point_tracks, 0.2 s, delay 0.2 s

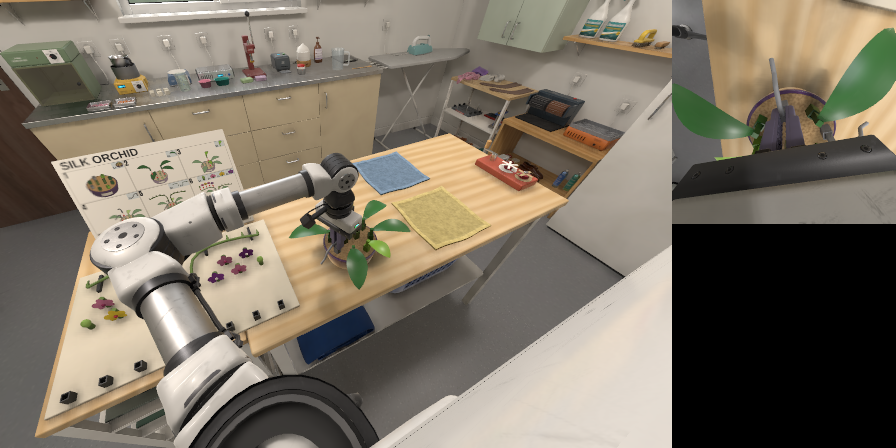R 5 52 670, 0 70 71, -76 -47 46, 7. Base. Camera 606, 0 -70 -72
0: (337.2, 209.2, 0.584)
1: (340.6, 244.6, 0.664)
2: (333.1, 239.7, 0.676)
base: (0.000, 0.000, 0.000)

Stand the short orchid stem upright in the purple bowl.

0: (337.2, 209.0, 0.584)
1: (343.1, 246.1, 0.660)
2: (330.8, 238.0, 0.680)
